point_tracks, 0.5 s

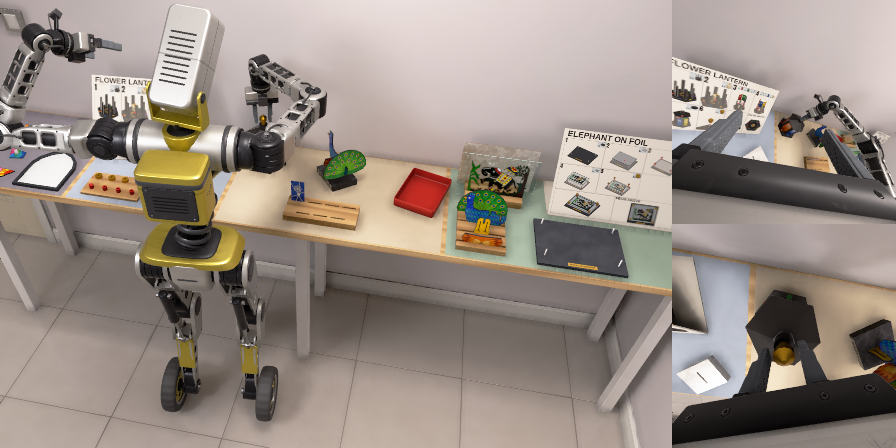R -260 -376 2107, -3 73 68, 98 -12 17, 38. L -684 -509 1739, 50 -9 86, 86 -4 -50, 110. Base. Camera 1376, 3 -73 -69
0: (260.2, 87.8, 2.025)
1: (254.0, 118.3, 2.102)
2: (270.1, 116.9, 2.112)
10: (66.4, 43.2, 1.636)
11: (117.6, 45.8, 1.706)
12: (88.2, 54.1, 1.772)
base: (0.000, 0.000, 0.000)

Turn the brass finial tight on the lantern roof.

0: (260.0, 87.6, 2.024)
1: (259.0, 121.7, 2.086)
2: (265.0, 113.2, 2.126)
